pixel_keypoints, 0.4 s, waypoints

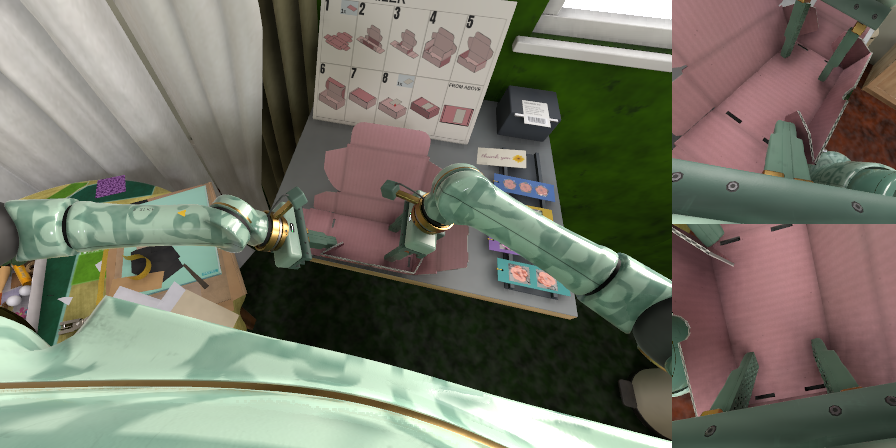R 120 38 617, -32 40 86, 21 -85 47, 60. L -13 37 595, 74 18 65, 22 85 -48, 0. Base. Camera 1374, 0 -49 -87

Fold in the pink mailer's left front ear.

R588494511552556508558502512 L431502513484526509481509514 B500500500
